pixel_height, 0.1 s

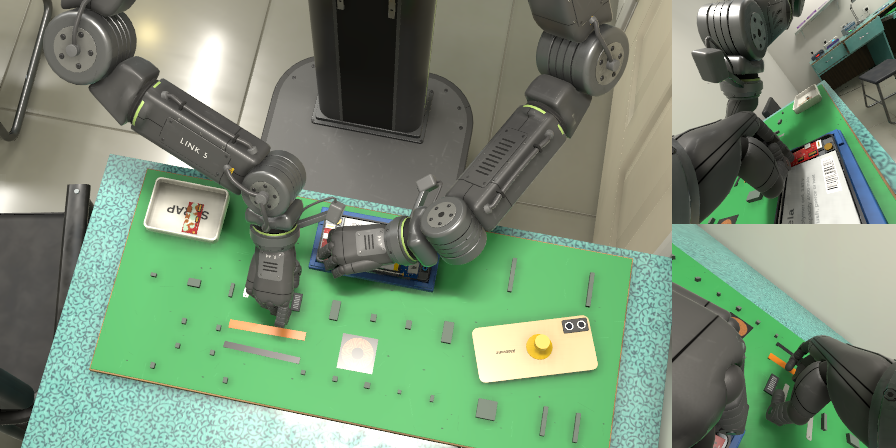R -107 1428 391, 12 99 -6, -22 -3 -97, 17, tips 14 19 90, 14 61 91, 5 36 62, -8 34 55, -18 32 50. L -46 1421 458, -38 92 6, 92 37 10, 0, tips 17 -37 67, 15 -41 105, 5 -36 63, -8 -34 55, -19 -33 50. Base. Camera 1462, -3 94 33, 100 3 0

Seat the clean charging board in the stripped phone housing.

R291298034500500500501i500499500m500500500r500500499l500500500 L330253031500499500500t500500500i500500500m500500500r500500500l500500501 B500500500
